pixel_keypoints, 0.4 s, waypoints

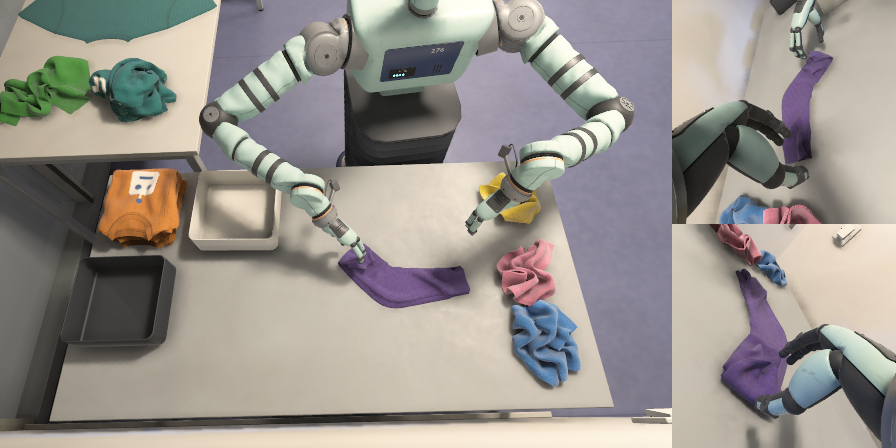R 40 65 1053, 18 55 82, 68 53 -50, 54, tips 13 7 104, 18 73 105, 3 74 105. L 336 -8 958, 10 38 92, 79 -59 16, 39, tips 12 -14 104, 18 -65 105, 3 -65 105. Base. Camera 1797, -3 -42 -91

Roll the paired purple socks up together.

R504501523505532516522551519t500506500i500496500m500498500 L655460500650483499634503501t500500500i500500500m500501500 B500500500
